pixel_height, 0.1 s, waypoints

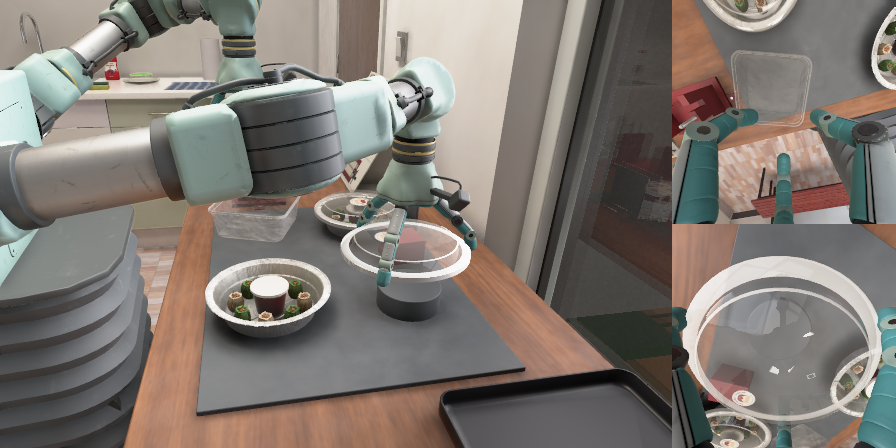R 110 329 630, 0 100 0, -99 0 -11, 142, tips 0 -103 132, 88 52 134, -88 51 134. L -172 218 884, 0 100 0, 41 0 -91, 67, tips 0 42 147, 36 -20 146, -36 -21 146. Base. Camera 425, 1 41 91, 100 -2 0

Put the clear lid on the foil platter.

R356251102500500500500t500511506i487492508m513492508 L244137208500500500499t500500500i500500500m500500500 B500500500
